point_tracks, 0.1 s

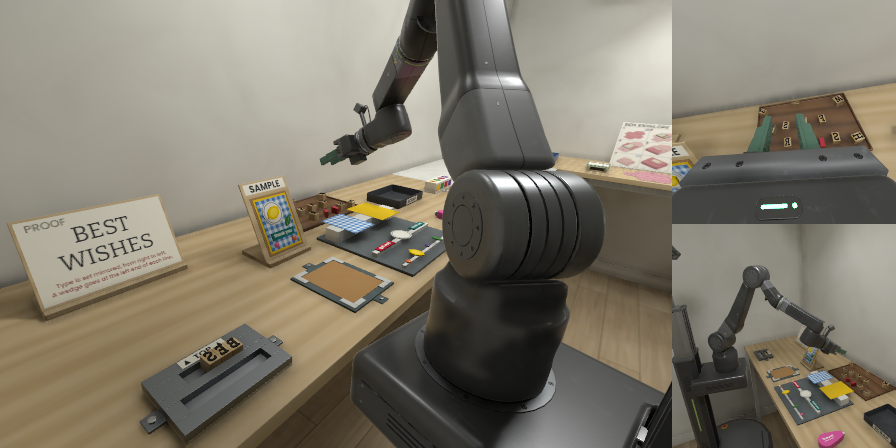R -19 -182 977, -72 26 65, 63 -15 76, 33. Base. Camera 380, 4 -93 -37
0: (360.4, 142.1, 0.900)
1: (322.2, 159.6, 0.957)
2: (334.2, 159.4, 0.998)
base: (0.000, 0.000, 0.000)

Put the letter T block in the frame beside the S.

0: (348.5, 149.5, 0.939)
1: (309.5, 169.6, 0.962)
2: (316.3, 167.2, 1.011)
base: (0.000, 0.000, -0.001)
